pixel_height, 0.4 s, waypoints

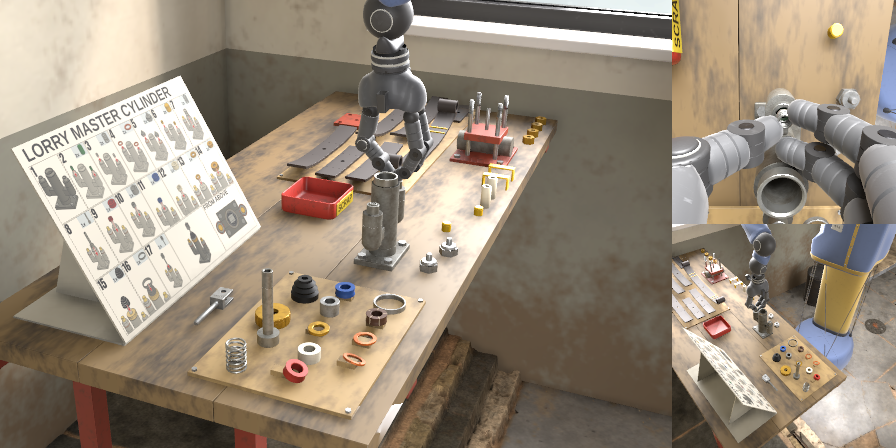R 109 494 1314, 10 99 10, 92 -5 -40, 0, tips 0 -12 176, 15 12 179, -15 4 175. Base. Camera 629, 1 41 91, 100 -2 0

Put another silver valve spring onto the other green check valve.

R394170132500500500501t500506498i500488495m500500500 B500500500
